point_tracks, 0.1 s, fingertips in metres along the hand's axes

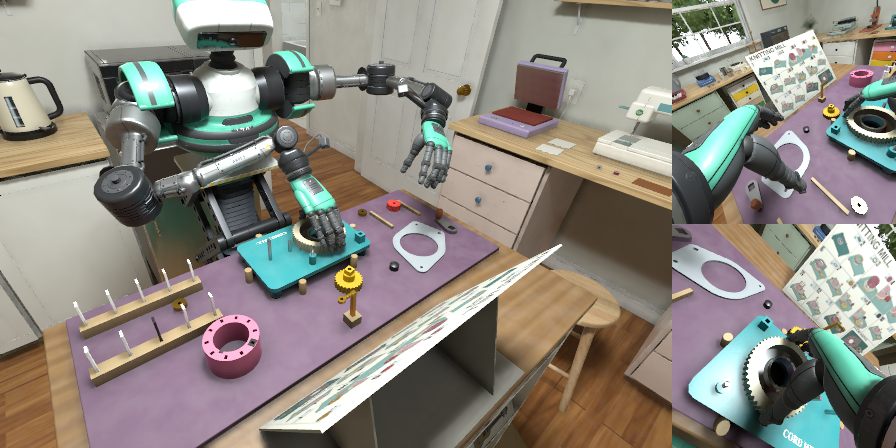R -35 16 824, -4 81 58, 71 43 -56, 96, tips 15 -21 119, 21 111 122, 4 111 123, -12 107 122, -27 101 104. L 190 -121 853, -41 88 26, -22 -37 90, 96, tips 15 12 123, 21 -106 124, 4 -106 125, -13 -107 122, -28 -104 102. Base. Camera 558, 4 -82 -57
0: (321.0, 185.1, 0.754)
1: (304.0, 219.2, 0.856)
2: (337.6, 241.1, 0.791)
3 thumb: (0.015, -0.021, 0.119)
4 index: (0.021, 0.111, 0.122)
5 middle: (0.004, 0.111, 0.123)
6 ring: (-0.012, 0.107, 0.122)
7 little: (-0.027, 0.101, 0.104)
10: (436.4, 126.6, 0.822)
11: (403.3, 167.9, 0.905)
12: (423.4, 179.3, 0.800)
13 thumb: (0.015, 0.012, 0.123)
14 index: (0.021, -0.106, 0.124)
15 middle: (0.004, -0.106, 0.125)
16 ring: (-0.013, -0.107, 0.122)
17 little: (-0.028, -0.104, 0.102)
base: (0.000, 0.000, 0.000)

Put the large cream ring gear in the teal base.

0: (321.3, 186.1, 0.755)
1: (304.2, 220.2, 0.857)
2: (338.1, 241.9, 0.792)
3 thumb: (0.012, -0.008, 0.121)
4 index: (0.020, 0.096, 0.126)
5 middle: (0.005, 0.102, 0.124)
6 ring: (-0.010, 0.101, 0.124)
7 little: (-0.028, 0.102, 0.104)
10: (436.4, 126.6, 0.822)
11: (403.3, 167.8, 0.905)
12: (423.3, 179.3, 0.800)
